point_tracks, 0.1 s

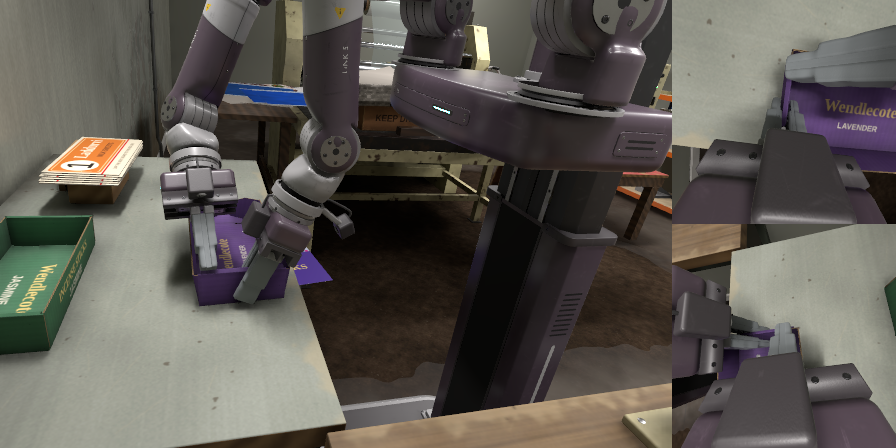R -166 49 577, 21 92 -32, -94 10 -34, 0. L -121 87 600, -51 83 25, -27 -42 86, 12. Base. Camera 357, 11 -91 -41
0: (196.6, 178.4, 0.616)
1: (214.9, 260.0, 0.581)
2: (198.9, 261.9, 0.574)
10: (288.0, 213.3, 0.570)
11: (244.2, 281.1, 0.614)
12: (246.4, 293.9, 0.586)
base: (0.000, 0.000, 0.000)

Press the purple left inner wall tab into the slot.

0: (197.1, 182.8, 0.617)
1: (215.5, 264.5, 0.582)
2: (199.6, 266.5, 0.575)
10: (287.6, 214.6, 0.572)
11: (244.8, 283.0, 0.615)
12: (246.5, 294.1, 0.591)
